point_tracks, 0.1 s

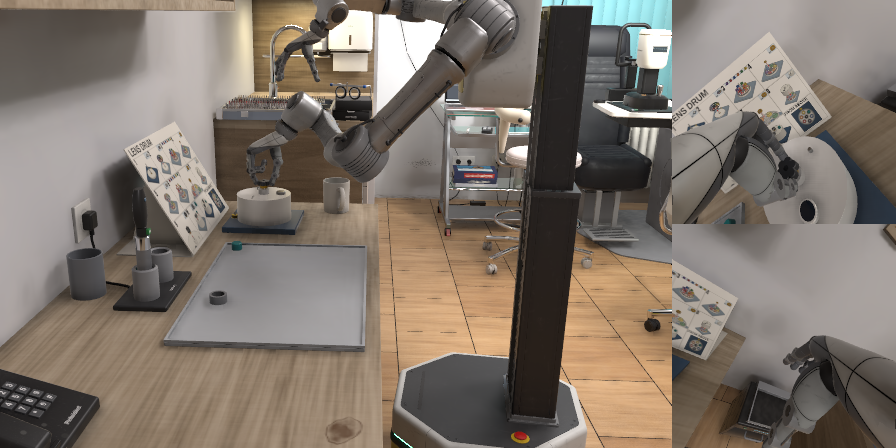R -119 -456 2111, -1 95 30, -96 -9 25, 104, tips 9 -10 133, 25 112 135, 7 113 135, -11 113 131. L -202 -121 1880, -4 95 30, 100 6 -6, 16, tips 15 -27 134, 17 -70 135, 7 -47 80, -11 -44 70. Base. Camera 574, 1 -95 -30
0: (296.5, 36.6, 2.075)
1: (315.8, 77.2, 2.095)
2: (278.1, 75.9, 2.127)
3: (0.009, -0.010, 0.133)
4: (0.025, 0.112, 0.135)
5: (0.007, 0.113, 0.135)
6: (-0.011, 0.113, 0.131)
10: (262.4, 136.3, 1.844)
11: (268.5, 179.6, 1.879)
12: (255.8, 178.9, 1.881)
13: (0.015, -0.027, 0.134)
14: (0.017, -0.070, 0.135)
15: (0.007, -0.047, 0.080)
16: (-0.011, -0.044, 0.070)
base: (0.000, 0.000, 0.000)

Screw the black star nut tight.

0: (296.5, 36.5, 2.074)
1: (315.8, 77.1, 2.094)
2: (278.1, 75.8, 2.125)
10: (261.9, 136.4, 1.842)
11: (265.1, 179.8, 1.875)
12: (259.3, 178.6, 1.885)
13: (0.016, -0.038, 0.132)
14: (0.018, -0.058, 0.132)
15: (0.007, -0.047, 0.076)
16: (-0.011, -0.044, 0.068)
